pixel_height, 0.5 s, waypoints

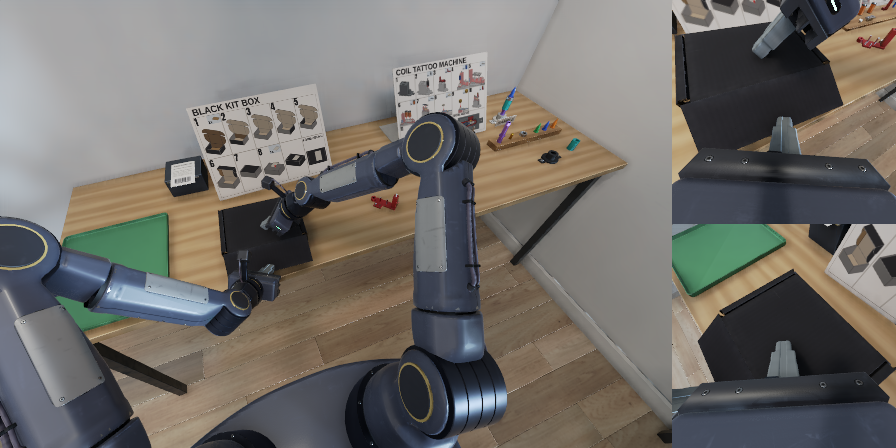R -197 649 515, -66 74 17, 24 -1 97, 0. L -176 684 391, 14 62 77, 98 0 -18, 0. Base. Camera 745, 0 78 62, 100 0 0

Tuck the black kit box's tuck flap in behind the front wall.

R265225091499500499500 L268263031500500500501 B500500500
